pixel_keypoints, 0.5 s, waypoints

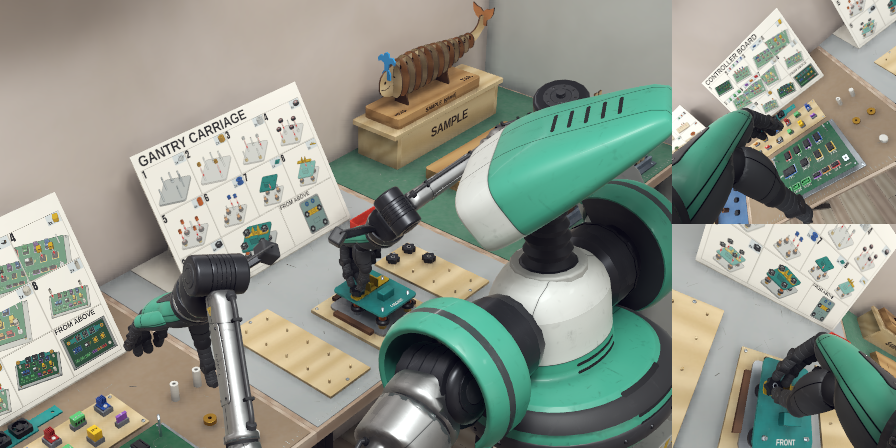R 39 101 1973, 2 85 53, -49 -46 74, 5, tips 15 37 124, 23 57 126, 7 57 125, -10 40 66, -21 39 60. L -205 181 1496, 1 84 53, 73 36 -58, 96, tips 15 12 123, 21 -106 124, 4 -106 125, -13 -107 122, -28 -104 102. Base. Camera 2065, -1 -85 -53

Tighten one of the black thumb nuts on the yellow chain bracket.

R521497501527583505516583496t500500500i500500499l500500500 L339591500375729500319673500 B500500500
